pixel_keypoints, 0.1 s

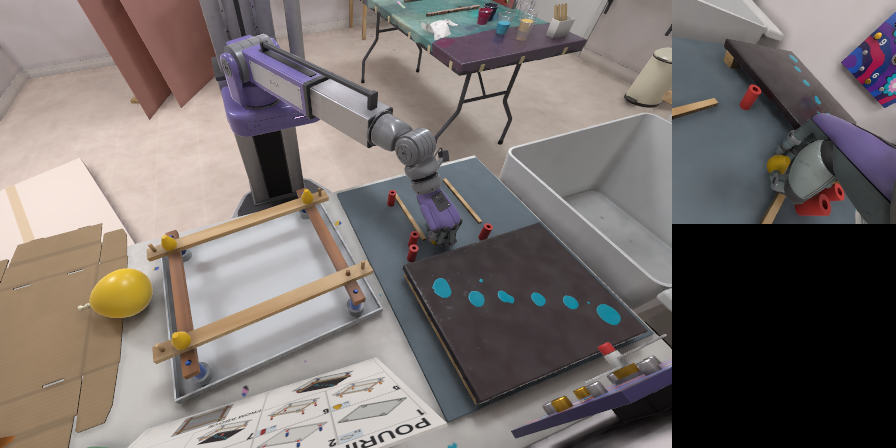R 248 29 766, 3 65 76, 56 62 -55, 20, tips 15 30 122, 24 65 123, 6 65 123, -8 31 75, -18 31 67. Base. Camera 639, -3 -64 -76

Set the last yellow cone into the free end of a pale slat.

R613463495598510490605520501t502514496i499492498m500494498r500499496l501499496 B500500500
